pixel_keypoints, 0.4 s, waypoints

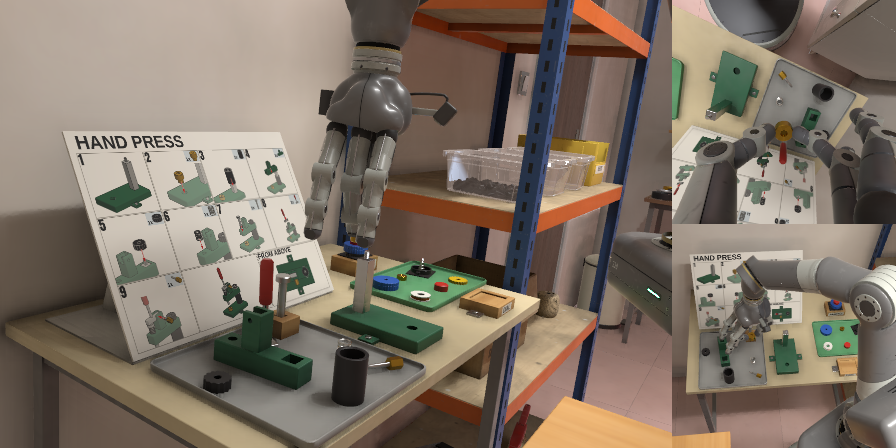R 29 -9 767, -11 98 16, -26 13 -96, 21, tips 0 -23 175, 30 94 176, 0 21 177, -30 94 176. Camera 343, 9 -97 -21

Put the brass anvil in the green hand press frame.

R552339519546479506530478539t500509497i500500500m500488496r500500500
